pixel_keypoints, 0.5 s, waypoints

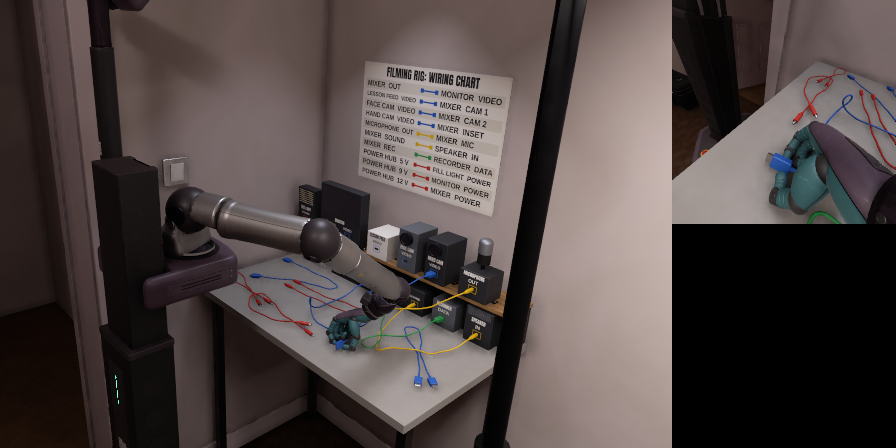R 5 349 1565, -29 96 0, -80 -24 54, 7, tips 18 26 106, 19 53 108, 6 43 74, -10 40 66, -21 39 59. Base. Camera 858, 5 -94 -34

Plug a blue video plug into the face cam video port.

R513624500504687502498683499t502522491i504480485m500500497r500500497l500500498 B500500500
